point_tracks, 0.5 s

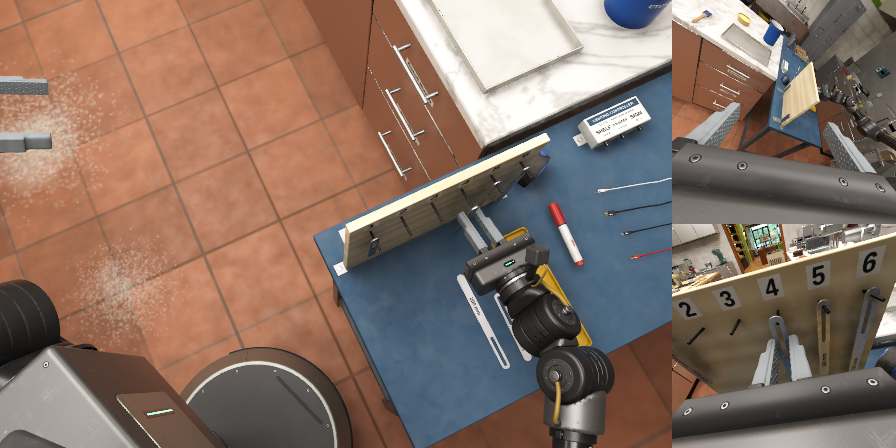R 222 -11 935, -42 -77 48, 90 -41 12, 15. L -388 -146 743, 90 -8 42, 35 70 -62, 110. Base. Camera 1122, 0 -26 -96
0: (511.0, 275.9, 0.877)
1: (460.6, 220.8, 0.933)
2: (479.1, 212.1, 0.937)
10: (-71.8, 111.3, 0.693)
11: (40.2, 142.1, 0.703)
12: (37.3, 84.0, 0.783)
base: (0.000, 0.000, 0.000)

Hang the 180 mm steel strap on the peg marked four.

0: (504.0, 264.8, 0.886)
1: (458.3, 208.9, 0.942)
2: (468.9, 204.0, 0.945)
10: (-71.9, 111.3, 0.693)
11: (40.1, 142.1, 0.703)
12: (37.2, 84.0, 0.783)
base: (0.000, 0.000, 0.001)
